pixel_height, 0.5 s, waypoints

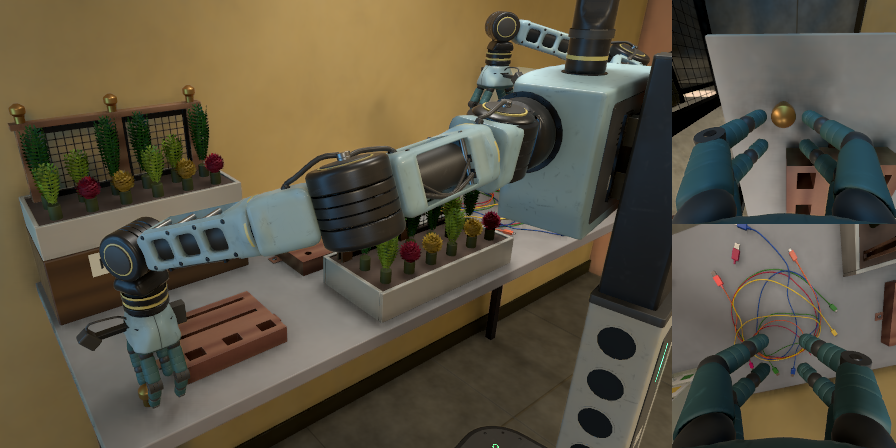R 391 302 1305, 0 100 -1, -93 0 -38, 30, tips 19 -23 131, 19 23 131, -19 23 131, -19 -24 131. L -257 525 596, 0 100 0, -58 0 81, 36, tips 18 26 131, 19 -26 131, -19 -26 131, -19 26 131. Base. Camera 552, 0 41 91, 100 0 0

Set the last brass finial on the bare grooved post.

R490118250500500500499i500500500m500500500r500500500 L159383027500500500470t500487500i500512500m500512500r500488500 B500500500
